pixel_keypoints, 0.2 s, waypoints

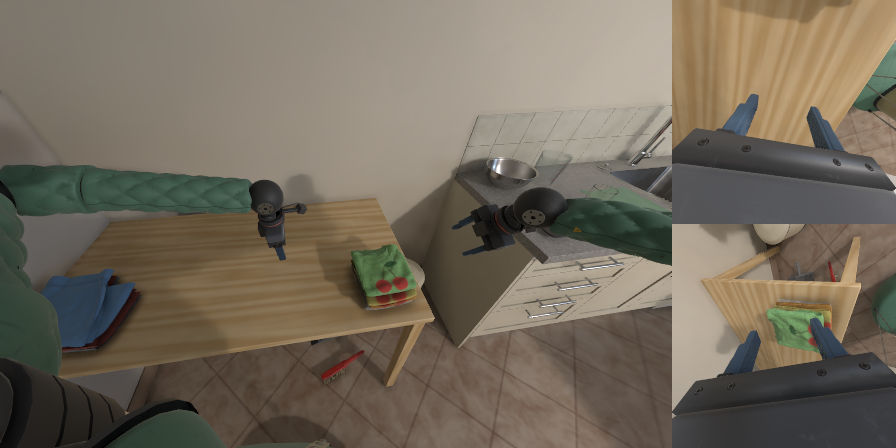R 370 45 685, -32 38 87, 21 92 -33, 70. L -172 71 742, 2 66 75, 21 73 -65, 69. Base. Camera 1554, 0 -75 -66

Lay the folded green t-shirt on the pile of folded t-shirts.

done
